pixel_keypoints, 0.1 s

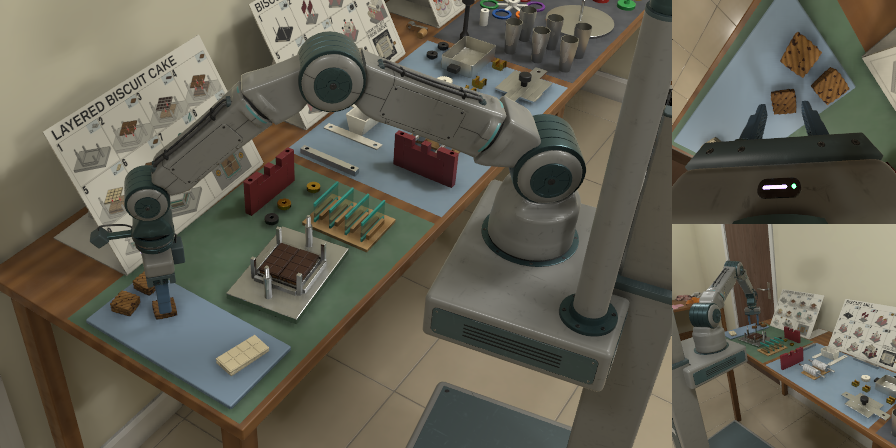R -301 123 1612, -1 77 64, -27 -62 74, 50. Base. Camera 1982, 1 -77 -64

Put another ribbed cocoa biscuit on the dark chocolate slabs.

R320535505331632505324592505 B500500500
